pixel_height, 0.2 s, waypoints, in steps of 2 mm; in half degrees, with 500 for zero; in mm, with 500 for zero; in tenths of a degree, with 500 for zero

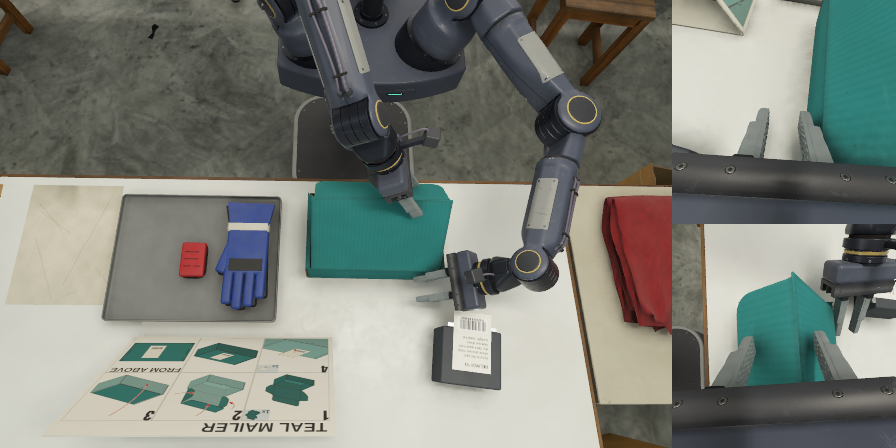R 172 744 299, 53 82 -22, -1 -25 -97, 60. L 206 871 143, -77 64 -6, -8 0 100, 30. Base. Camera 1741, 3 95 31, 100 -3 0

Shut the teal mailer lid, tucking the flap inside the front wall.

R412197495491500500499 L420288435500500500501 B500500500
